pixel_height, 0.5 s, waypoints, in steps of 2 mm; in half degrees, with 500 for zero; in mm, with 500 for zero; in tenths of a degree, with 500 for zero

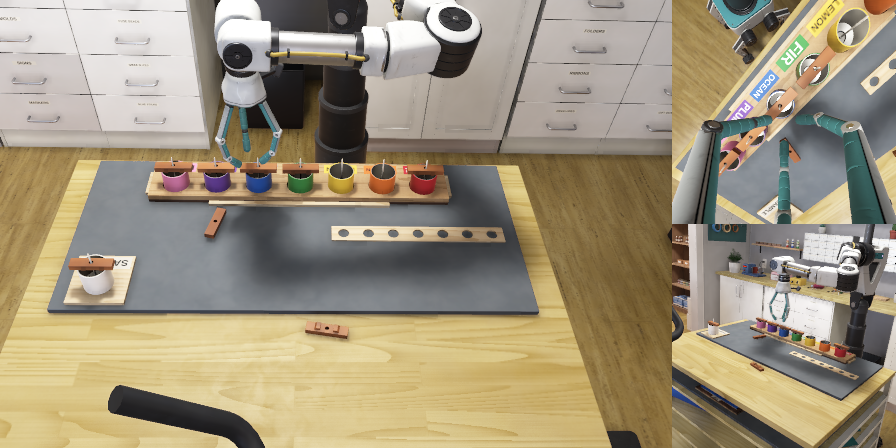R -148 830 976, 0 100 0, 24 0 -97, 42, tips 0 -27 200, 24 13 199, -23 14 199. Base. Camera 1818, 2 72 69, 100 -3 0

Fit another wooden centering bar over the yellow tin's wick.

R229181482500427499501t500500500i500500500m500500500 B500500500
